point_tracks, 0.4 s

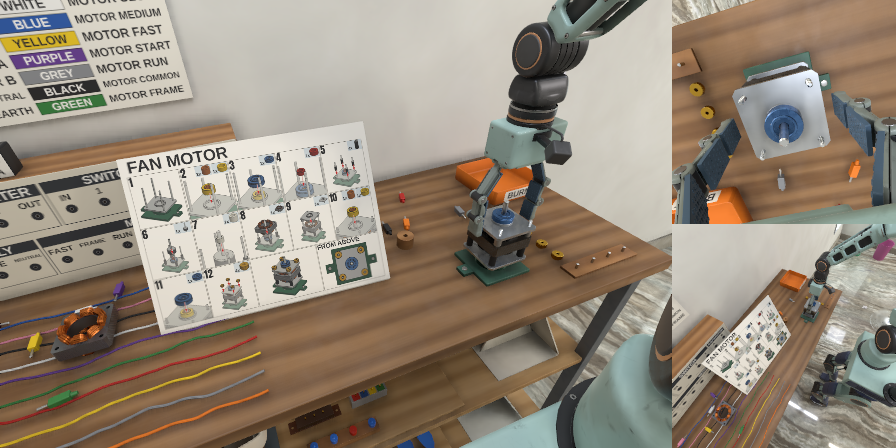R 302 -9 629, 6 81 59, -94 25 -25, 104. Base. Camera 489, -6 -81 -59
0: (517.9, 157.1, 0.559)
1: (528.6, 209.6, 0.645)
2: (472.8, 226.5, 0.614)
base: (0.000, 0.000, 0.000)

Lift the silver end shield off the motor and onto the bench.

0: (517.9, 157.0, 0.559)
1: (522.0, 211.5, 0.641)
2: (479.9, 224.2, 0.617)
